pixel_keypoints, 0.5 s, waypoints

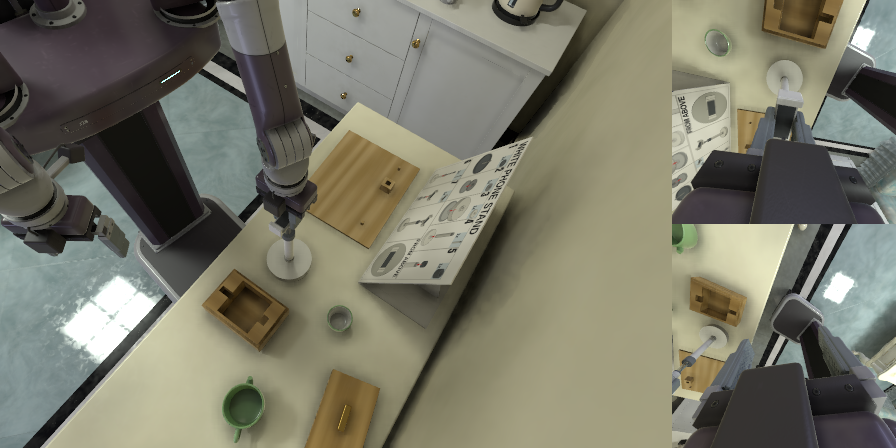R -397 36 615, -9 45 89, -100 -3 -8, 94. L -92 -15 737, -9 45 89, -84 -51 17, 27. Base. Camera 1694, 9 -45 -89

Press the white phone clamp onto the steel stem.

R210478499291534500216531499 L451436500439475501465499498 B500500500
